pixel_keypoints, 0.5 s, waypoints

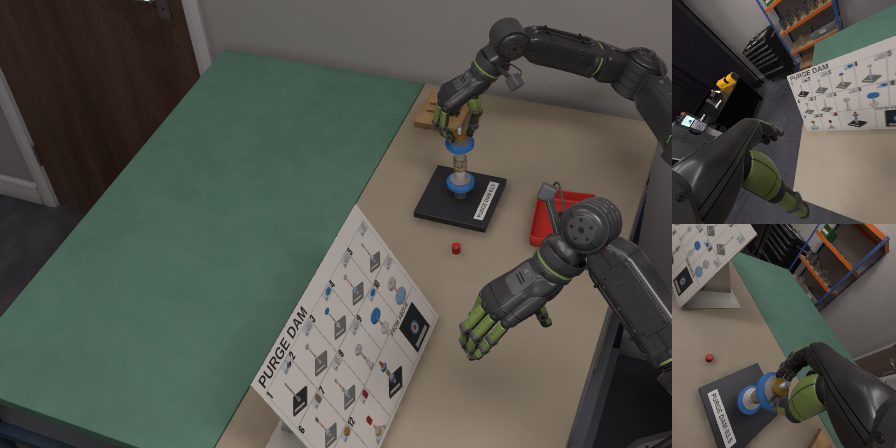R 251 -186 1948, 10 71 70, -98 19 -5, 24, tips 15 25 125, 23 65 125, 6 64 126, -10 40 66, -22 39 59. L 244 152 1369, 11 70 70, 97 -22 8, 96, tips 15 12 123, 21 -106 124, 4 -106 125, -13 -107 122, -28 -104 102. Base. Camera 1459, -10 -70 -70

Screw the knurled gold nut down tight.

R621293500627364498615363502t501516496i499491498m500490497r500500498l501500498 L670573500706642500630670500 B500500501
